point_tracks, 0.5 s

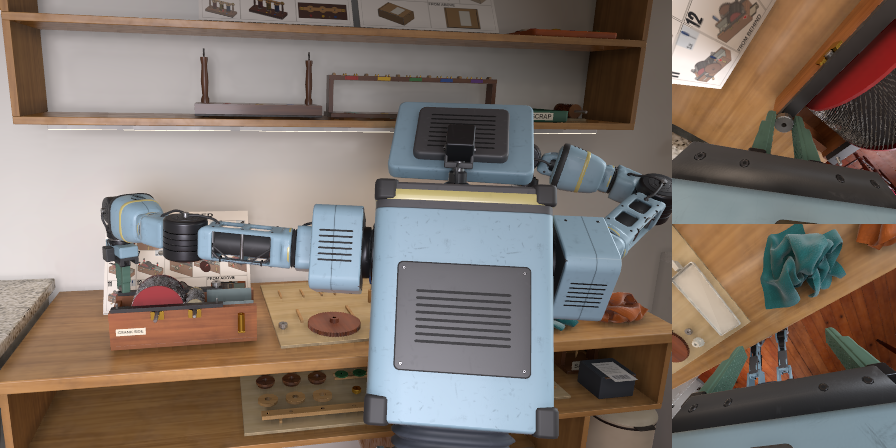R 486 29 1505, -2 97 24, 99 5 -9, 110. L -562 165 1498, -4 97 23, 63 20 -75, 24. Base. Camera 654, 2 -97 -24
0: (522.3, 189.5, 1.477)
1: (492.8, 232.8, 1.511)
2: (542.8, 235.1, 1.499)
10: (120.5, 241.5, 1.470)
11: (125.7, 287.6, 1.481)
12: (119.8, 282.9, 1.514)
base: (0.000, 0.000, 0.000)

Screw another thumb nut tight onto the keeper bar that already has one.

10: (120.1, 241.5, 1.469)
11: (117.2, 287.4, 1.480)
12: (128.0, 283.0, 1.515)
